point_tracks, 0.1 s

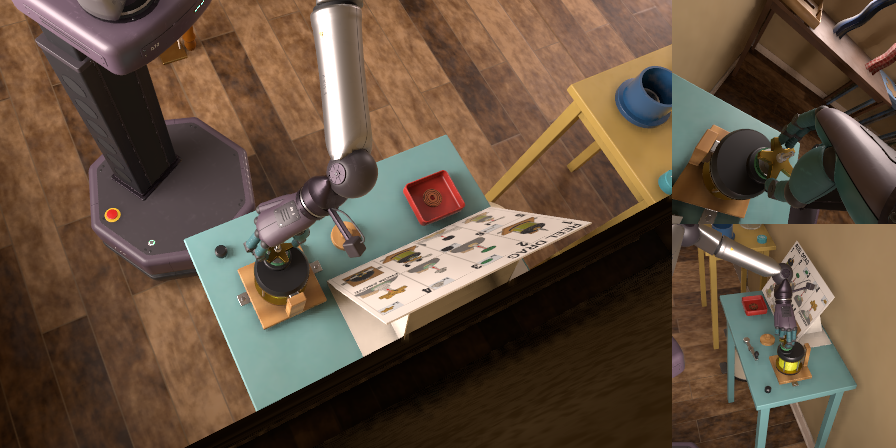R -101 42 964, -12 35 93, -93 28 -23, 45, tips 15 16 124, 22 76 125, 7 77 125, -10 40 59, -21 40 53. Base. Camera 1891, 12 -35 -93
0: (280.1, 222.7, 0.853)
1: (295.6, 241.0, 0.972)
2: (260.8, 251.6, 0.957)
3: (0.015, 0.016, 0.124)
4: (0.022, 0.076, 0.125)
5: (0.007, 0.077, 0.125)
6: (-0.010, 0.040, 0.059)
7: (-0.021, 0.040, 0.053)
base: (0.000, 0.000, 0.000)

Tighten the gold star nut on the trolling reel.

0: (279.3, 222.8, 0.852)
1: (291.9, 246.7, 0.966)
2: (264.1, 247.0, 0.960)
3: (0.019, 0.057, 0.110)
4: (0.022, 0.057, 0.121)
5: (0.005, 0.057, 0.119)
6: (-0.010, 0.041, 0.058)
